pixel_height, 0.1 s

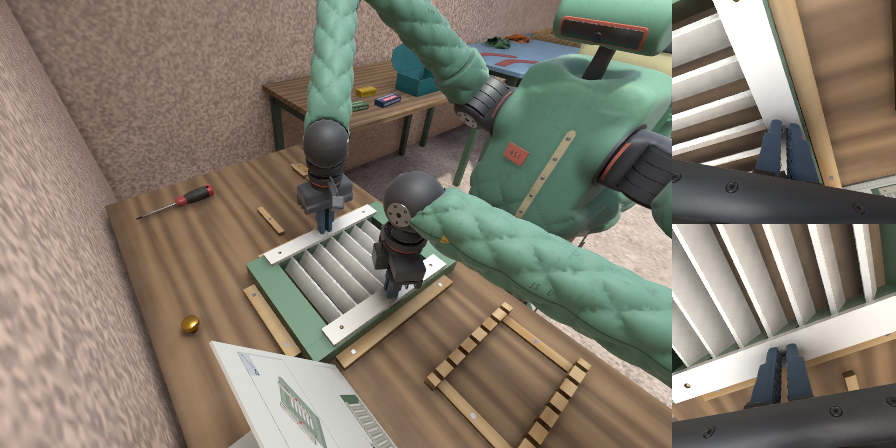R -13 474 521, -1 100 0, -87 0 -49, 8. L 118 473 349, 0 100 0, 11 0 -99, 8. Camera 532, 2 67 75, 100 -3 0

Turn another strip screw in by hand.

R324226058499500499510 L390288058500500500515
